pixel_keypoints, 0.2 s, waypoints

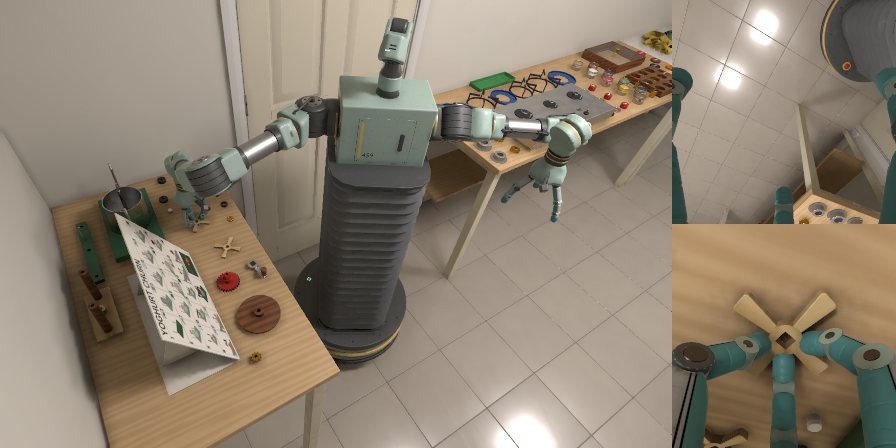R -492 -19 1465, -7 68 73, -95 19 -27, 15, tips 0 -20 146, 19 12 146, -4 2 145. L 579 -71 1250, -8 68 73, -100 -3 -8, 142, tips 0 82 147, 71 -41 147, -71 -41 147. Base. Camera 1113, 7 -68 -73

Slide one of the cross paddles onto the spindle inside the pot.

R348443483357481483352483485t500511495i484491492m513492491 L711416500 B500500500
